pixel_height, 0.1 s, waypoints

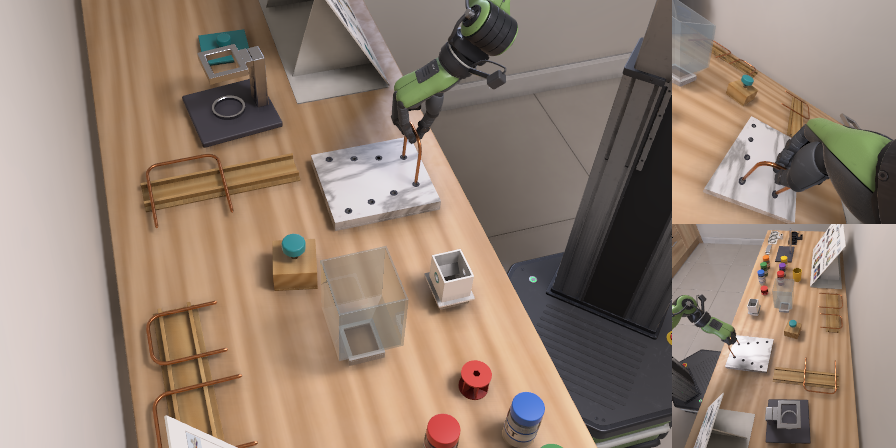R 132 953 1032, -1 100 -1, -99 -1 -11, 0, tips 15 42 125, 24 52 125, 6 50 126, -10 41 61. Base. Camera 1067, 0 76 66, 100 0 0

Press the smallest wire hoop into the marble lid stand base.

R415134110500499499500t500503499i500500500m500498499r500499501
